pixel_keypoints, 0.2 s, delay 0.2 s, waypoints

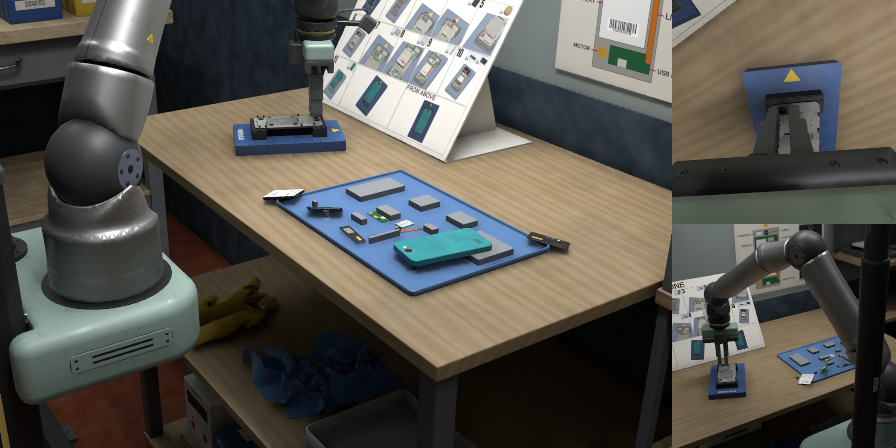R -35 -202 1569, -1 91 42, 13 42 -90, 10. Camera 531, 0 -91 -42

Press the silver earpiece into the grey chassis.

R480223501478323498480328503
